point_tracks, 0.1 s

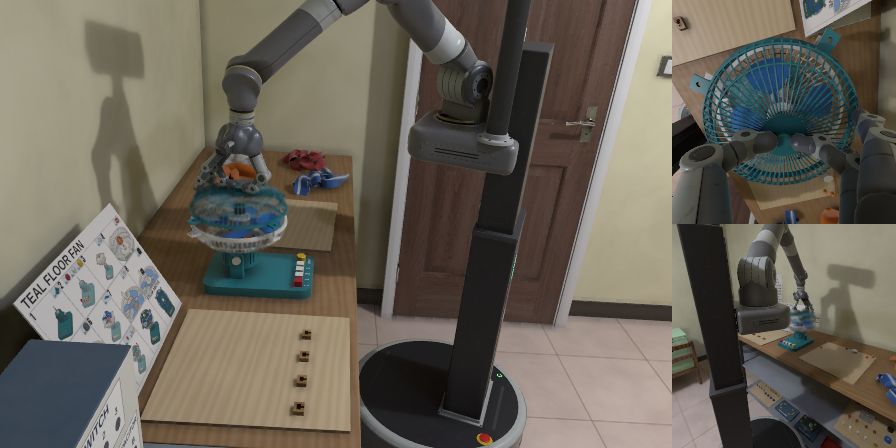R -244 -87 1456, -11 89 44, -94 -24 25, 15, tips 0 -20 157, 30 97 176, 0 18 160, -30 97 176. Base. Camera 805, 6 -91 -42
0: (239.5, 142.9, 1.404)
1: (244.0, 190.0, 1.452)
2: (231.6, 186.9, 1.460)
3: (0.000, -0.020, 0.157)
4: (0.030, 0.097, 0.176)
5: (0.000, 0.018, 0.160)
6: (-0.030, 0.097, 0.176)
base: (0.000, 0.000, 0.000)

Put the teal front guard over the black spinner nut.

0: (239.5, 145.4, 1.406)
1: (241.1, 191.8, 1.455)
2: (233.9, 190.0, 1.460)
3: (0.000, -0.008, 0.151)
4: (0.030, 0.095, 0.176)
5: (0.000, -0.002, 0.149)
